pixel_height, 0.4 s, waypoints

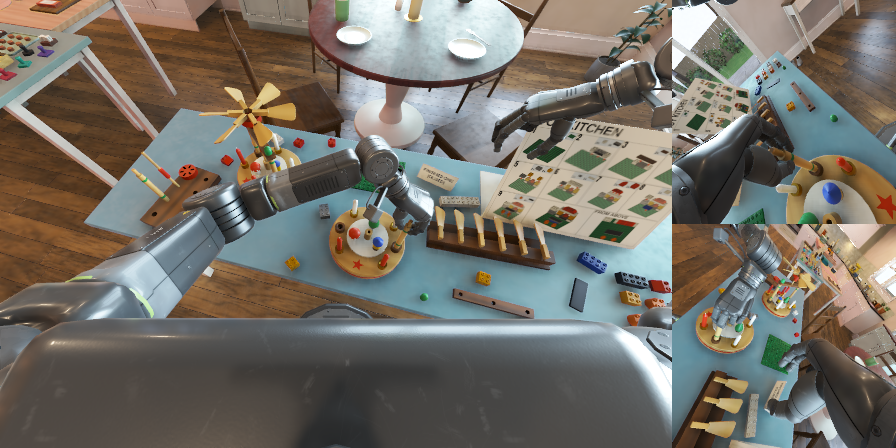R 378 374 375, 0 100 0, -91 0 42, 51, tips 15 14 124, 24 79 125, 6 80 125, -10 40 66, -21 39 60. L 174 532 271, 2 100 0, -96 2 28, 7, tips 15 -36 124, 24 -59 125, 5 -56 125, -11 -43 56, -22 -42 51. Base. Head 0 62. Camera 705, 0 88 47, 100 0 0

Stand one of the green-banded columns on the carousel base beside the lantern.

R515148331500500500501t500500500i500500500r500500499l500500500 L406226172500500500504t500502500i500498500m500498500r500500500l501501501
